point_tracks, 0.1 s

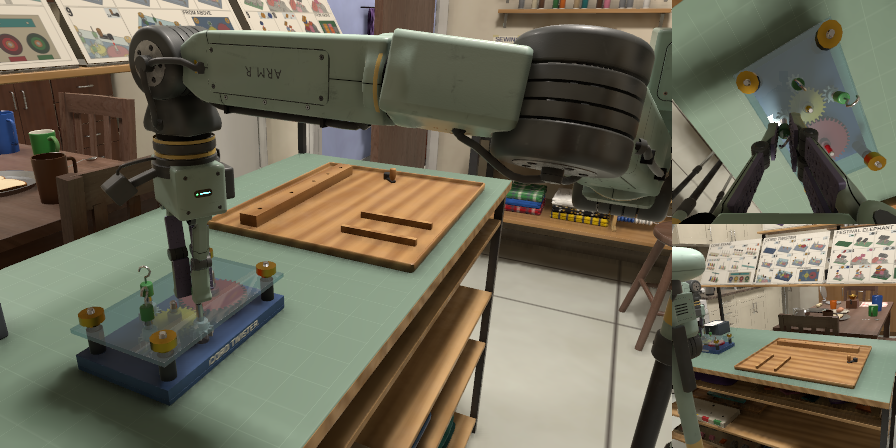R -160 69 609, -2 93 36, -57 -30 76, 13. Base. Camera 384, 0 -93 -36
0: (187.4, 182.6, 0.566)
1: (201.6, 288.0, 0.596)
2: (191.1, 277.1, 0.621)
base: (0.000, 0.000, 0.000)

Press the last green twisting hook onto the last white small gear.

0: (187.4, 187.0, 0.568)
1: (200.6, 291.0, 0.600)
2: (191.7, 281.6, 0.621)
